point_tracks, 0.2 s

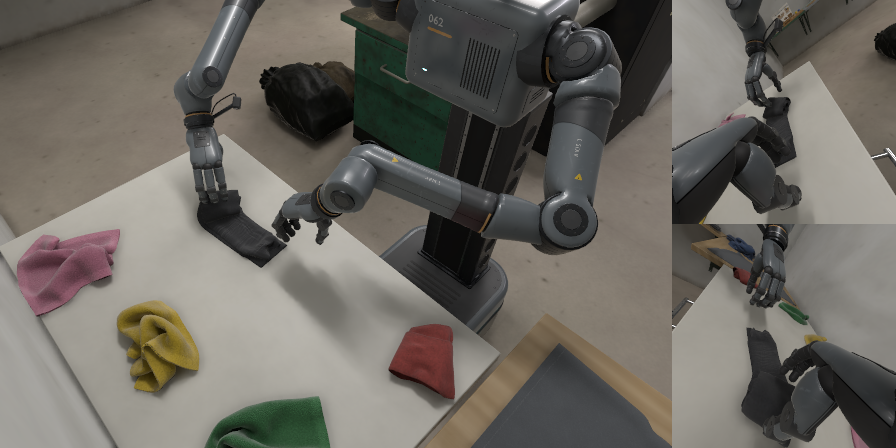R -269 -86 1114, 4 77 64, 20 62 -76, 63, tips 17 7 123, 27 86 125, 6 87 124, -16 87 121. L -60 18 997, 0 67 74, 88 36 -32, 43, tips 17 -17 124, 26 -76 125, 6 -77 125, -15 -77 121. Base. Camera 953, 0 -67 -74
0: (207.4, 139.7, 1.037)
1: (217.9, 175.8, 1.145)
2: (218.5, 196.0, 1.082)
3: (0.017, 0.007, 0.123)
4: (0.027, 0.086, 0.125)
5: (0.006, 0.087, 0.124)
6: (-0.016, 0.087, 0.121)
10: (303.2, 189.6, 0.908)
11: (319.0, 237.2, 0.987)
12: (292.7, 225.9, 1.007)
13: (0.017, -0.017, 0.124)
14: (0.026, -0.076, 0.125)
15: (0.006, -0.077, 0.125)
16: (-0.015, -0.077, 0.121)
base: (0.000, 0.000, 0.000)

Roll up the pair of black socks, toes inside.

0: (207.2, 134.6, 1.055)
1: (218.1, 174.9, 1.156)
2: (217.9, 191.8, 1.085)
3: (0.017, 0.006, 0.123)
4: (0.027, 0.087, 0.125)
5: (0.006, 0.088, 0.124)
6: (-0.016, 0.088, 0.121)
10: (303.1, 189.7, 0.908)
11: (319.0, 237.3, 0.987)
12: (292.8, 226.1, 1.007)
14: (0.026, -0.077, 0.125)
